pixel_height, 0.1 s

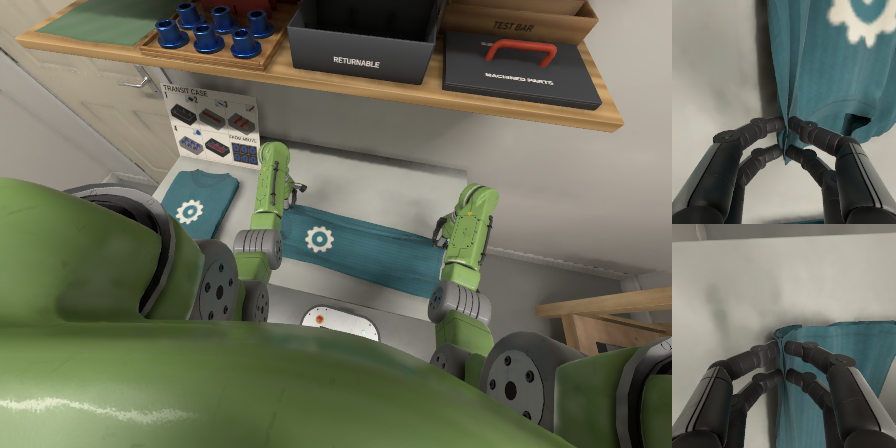R 382 769 308, -2 100 -8, -27 -9 -96, 1, tips 18 -10 144, 18 7 143, -18 8 144, -18 -8 144. L -192 769 468, -2 100 -8, -27 -8 -96, 1, tips 18 10 144, 18 -6 143, -18 -9 144, -18 9 144. Base. Camera 831, 0 90 44, 100 0 0

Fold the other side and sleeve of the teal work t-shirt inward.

R438238051500500500499t500523487i500469480m500467478r500533479 L289202051500500501499t500477487i500532479m500534478r500465477 B500500500
